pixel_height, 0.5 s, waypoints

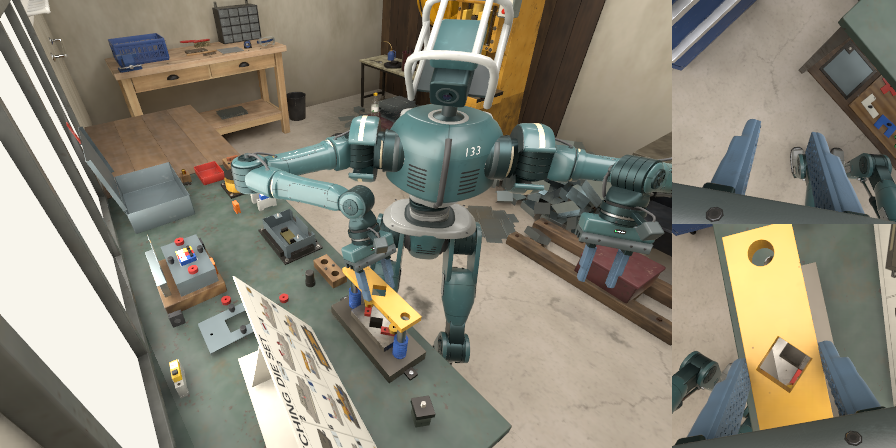R 79 625 569, 23 91 -34, -83 0 -55, 56. L 500 538 508, -11 95 -28, -93 1 38, 38. Base. Camera 788, -2 61 79, 100 3 0

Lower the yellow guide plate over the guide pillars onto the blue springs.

R376291155499500500490 L596276250 B500500500
